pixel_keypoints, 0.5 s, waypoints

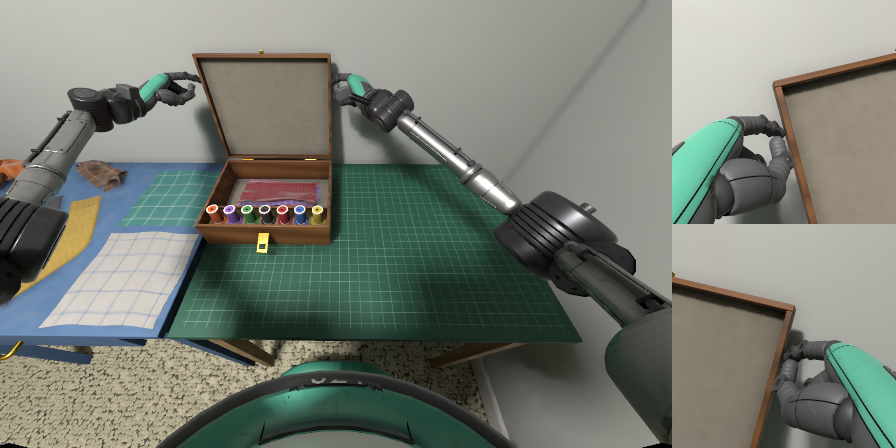R 4 -325 613, -51 2 86, 2 -100 4, 0, tips 33 78 94, 28 110 121, 5 40 64, -10 38 59, -22 38 55. L -381 -328 616, 52 3 86, 1 100 -4, 0, tips 32 -78 94, 28 -111 121, 5 -40 64, -10 -38 59, -22 -38 55. Base. Head 0 48. Camera 546, 0 -61 -79

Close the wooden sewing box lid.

R526285502498329501499319501t500500501i507498500m500500500r500500500l500500500 L309284503364328502364318502t501499501i506502501m500500500r500500500l500500500
